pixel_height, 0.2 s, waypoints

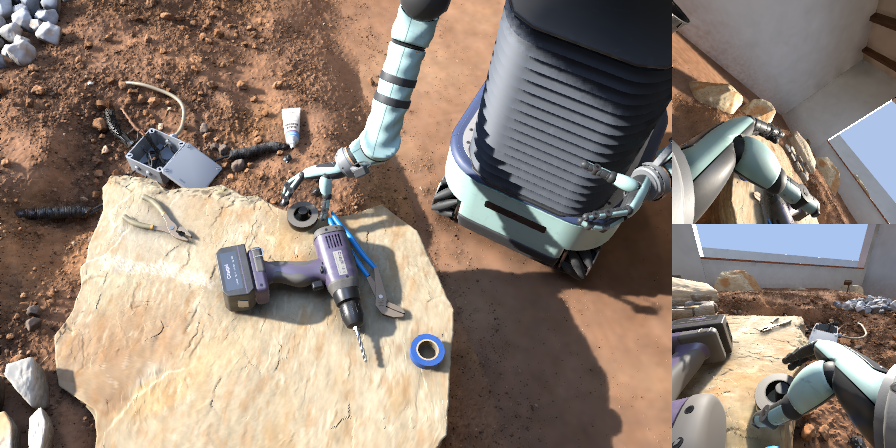R -65 1107 752, -31 71 -63, -92 -6 40, 72, tips 14 -1 105, 17 84 106, 3 83 106. L 402 859 616, -98 -17 13, 16 -12 98, 81, tips 13 10 103, 18 -89 104, 3 -89 105. Camera 1146, 0 84 54, 100 0 0

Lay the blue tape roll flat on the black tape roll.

R308202064493489499509t500491499i500504499m500507500 L586191287
